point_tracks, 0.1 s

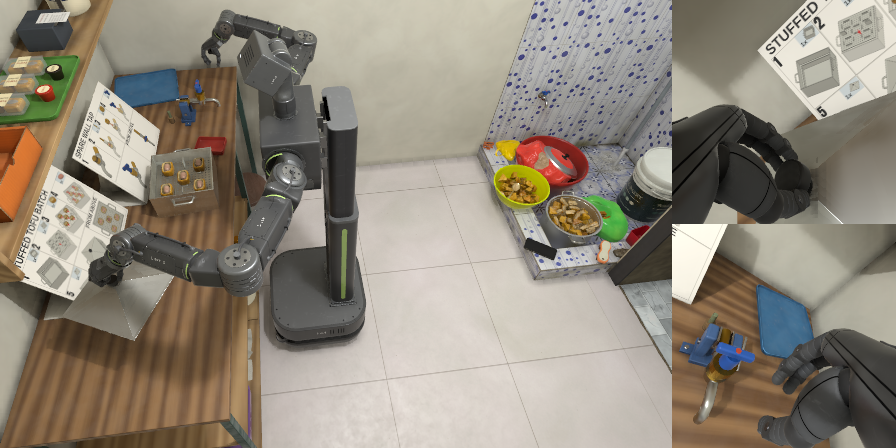R -499 -657 1768, 0 60 80, -95 -24 18, 28, tips 12 19 104, 20 60 105, 5 60 105, -8 34 55, -18 33 50. L -608 148 1175, -9 61 79, 98 -8 18, 24, tips 13 -20 105, 20 -56 106, 5 -57 105, -9 -36 47, -18 -35 43. Base. Camera 1266, 0 -60 -80
0: (205.2, 33.5, 1.672)
1: (217.6, 62.5, 1.763)
2: (206.9, 60.5, 1.772)
3: (0.012, 0.019, 0.104)
4: (0.020, 0.060, 0.105)
5: (0.005, 0.060, 0.105)
6: (-0.008, 0.034, 0.055)
7: (-0.018, 0.033, 0.050)
10: (95.1, 253.3, 1.080)
11: (118.8, 277.1, 1.178)
12: (101.5, 278.7, 1.171)
13: (0.013, -0.020, 0.105)
14: (0.020, -0.056, 0.106)
15: (0.005, -0.057, 0.105)
16: (-0.009, -0.036, 0.047)
17: (-0.018, -0.035, 0.043)
base: (0.000, 0.000, 0.000)

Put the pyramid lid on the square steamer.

0: (205.3, 33.5, 1.672)
1: (217.7, 62.5, 1.763)
2: (207.0, 60.5, 1.772)
7: (-0.018, 0.032, 0.050)
10: (106.1, 232.4, 1.114)
11: (126.0, 257.5, 1.211)
12: (115.2, 257.4, 1.208)
13: (0.015, -0.043, 0.097)
14: (0.018, -0.044, 0.102)
15: (0.005, -0.048, 0.101)
16: (-0.009, -0.035, 0.047)
17: (-0.018, -0.034, 0.043)
